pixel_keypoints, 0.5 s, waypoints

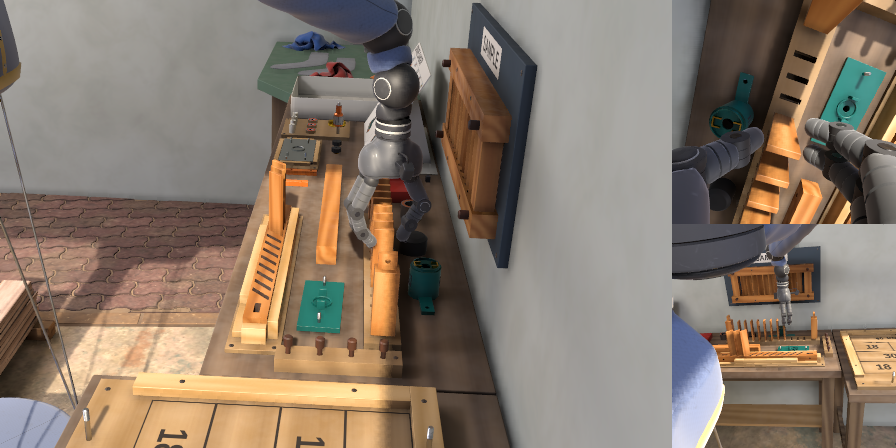R 88 14 1384, -4 91 41, -97 6 -23, 42, tips 0 -33 176, 15 31 177, -15 32 179. Base. Camera 698, 4 -91 -41

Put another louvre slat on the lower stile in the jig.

R553419502562512501534516503t500504499i500492501m500495499 B500500500
